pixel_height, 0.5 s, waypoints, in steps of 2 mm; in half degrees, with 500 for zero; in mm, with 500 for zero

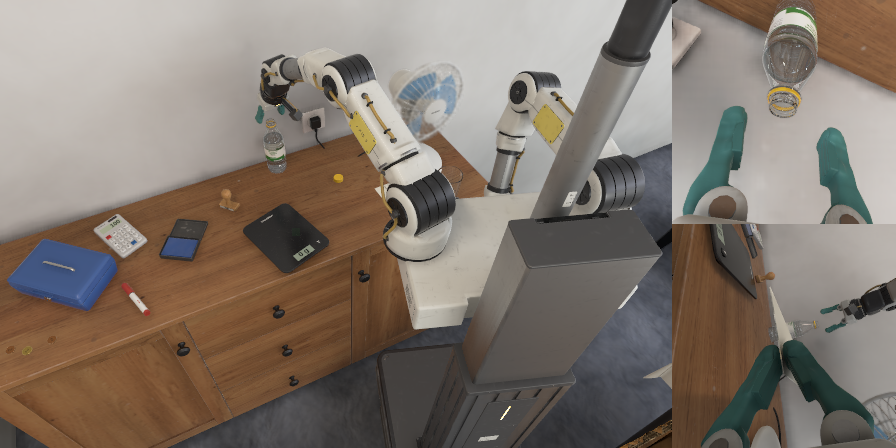R 187 920 851, -98 1 17, -1 -100 0, 0. L -205 817 1123, -24 91 34, -82 0 -57, 56. Camera 1839, -2 76 65, 100 2 0

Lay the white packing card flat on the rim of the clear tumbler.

R459182462500500501500 L269113511500500500500
